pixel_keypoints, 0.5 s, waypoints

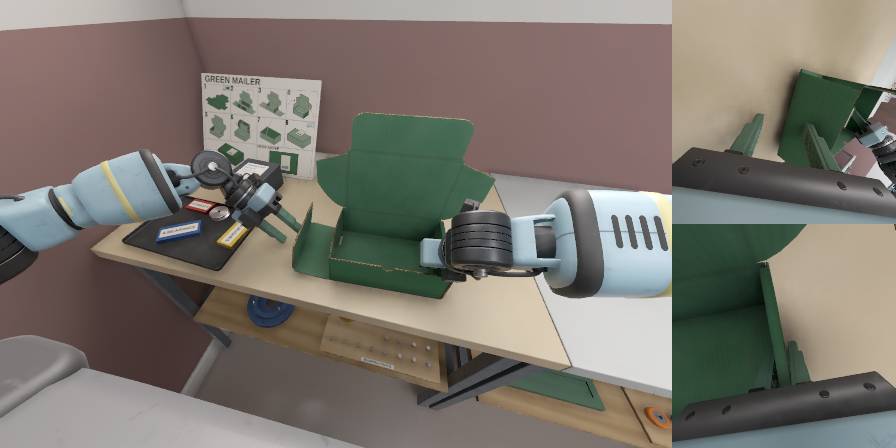R 228 87 496, 17 30 94, 98 6 -20, 14. L -112 22 537, 66 61 44, 73 -37 -57, 55. Base. Head 12 45. Camera 436, 0 -71 -71

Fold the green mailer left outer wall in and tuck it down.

R615549521593559516606560517 L429479537482506488466529510 B500500500
